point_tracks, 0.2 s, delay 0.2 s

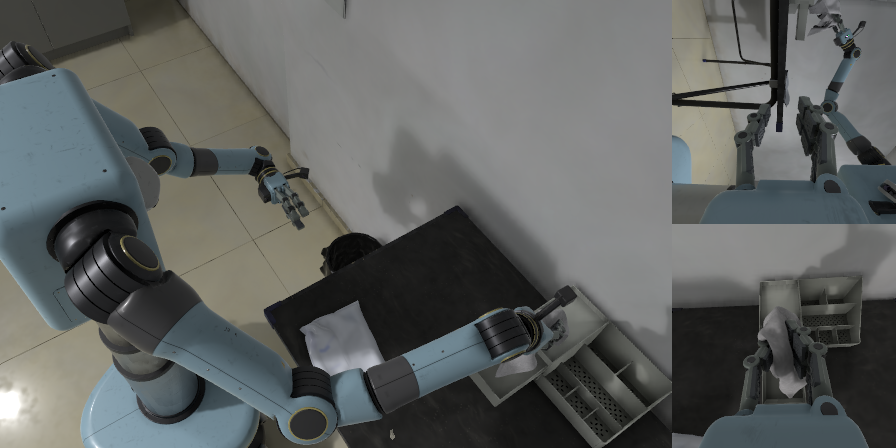R 394 188 1068, 61 8 79, 53 69 -48, 5. L -91 -8 1461, 54 70 -47, 4 -57 -82, 36. Camera 1185, 2 -58 -81
0: (525.3, 329.4, 0.973)
1: (543.4, 319.9, 1.074)
2: (552.9, 330.3, 1.062)
10: (275.8, 187.6, 1.517)
11: (298.9, 213.1, 1.438)
12: (299.1, 226.0, 1.484)

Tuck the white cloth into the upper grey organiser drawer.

0: (519.9, 335.2, 0.994)
1: (537.8, 324.9, 1.095)
2: (547.8, 336.0, 1.082)
10: (275.8, 187.6, 1.517)
11: (298.9, 213.1, 1.438)
12: (299.2, 225.9, 1.484)
